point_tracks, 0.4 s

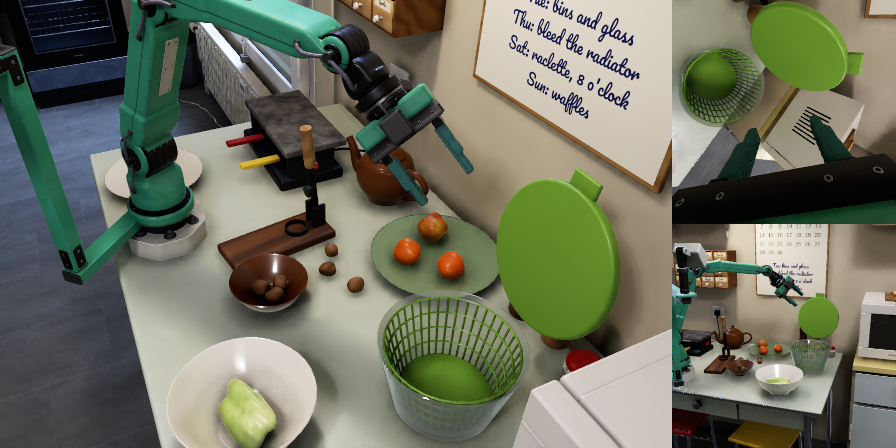R 144 -58 800, 61 79 7, 76 -55 -34, 64. Camera 821, 0 -79 -61
0: (388.0, 108.4, 0.791)
1: (416.5, 197.5, 0.815)
2: (467.6, 161.4, 0.786)

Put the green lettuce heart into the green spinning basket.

0: (311.0, 150.9, 0.791)
1: (336.3, 234.0, 0.846)
2: (369.4, 225.6, 0.761)
